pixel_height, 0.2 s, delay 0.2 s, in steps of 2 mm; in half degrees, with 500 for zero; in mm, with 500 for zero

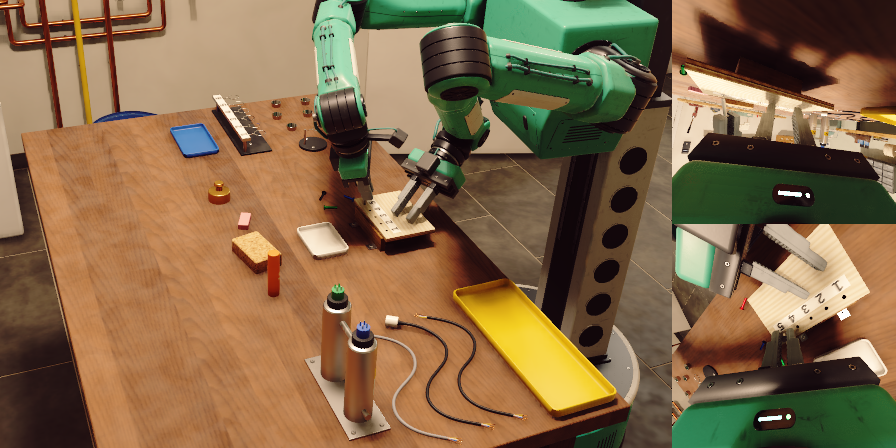R 89 838 1449, 27 92 28, -6 31 -95, 9. L 160 860 1408, -56 58 -59, 72 0 -69, 26. Camera 1713, 2 53 85, 100 -4 0

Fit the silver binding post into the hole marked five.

R366192435500500500495 L404214424501500499500
